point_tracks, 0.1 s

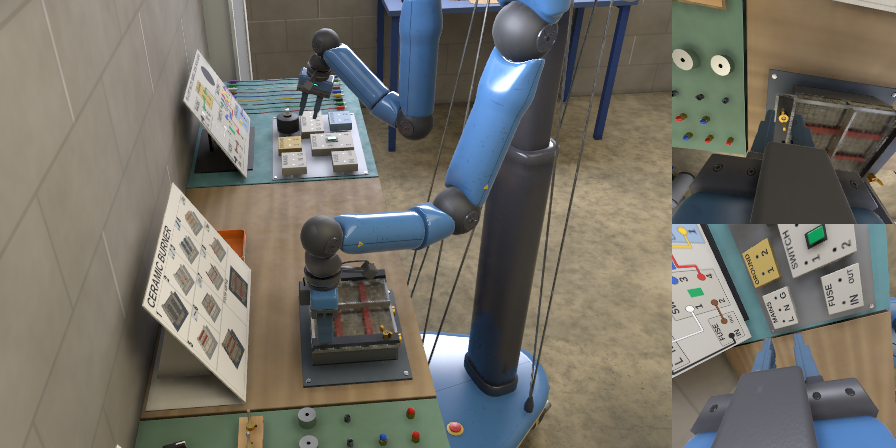R -78 -324 1953, -23 71 67, 97 24 7, 29. L -21 207 1317, 2 83 56, -4 -56 83, 26. Base. Camera 1841, -2 -83 -56
0: (316.6, 75.1, 1.872)
1: (299.5, 108.4, 1.951)
2: (316.0, 112.7, 1.954)
10: (322.4, 281.3, 1.250)
11: (324.0, 321.5, 1.336)
12: (324.6, 337.9, 1.298)
base: (0.000, 0.000, 0.000)

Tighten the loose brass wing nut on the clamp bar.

0: (316.5, 75.0, 1.872)
1: (299.5, 108.3, 1.951)
2: (316.0, 112.7, 1.954)
10: (331.3, 264.7, 1.236)
11: (329.8, 304.0, 1.330)
12: (331.1, 327.7, 1.270)
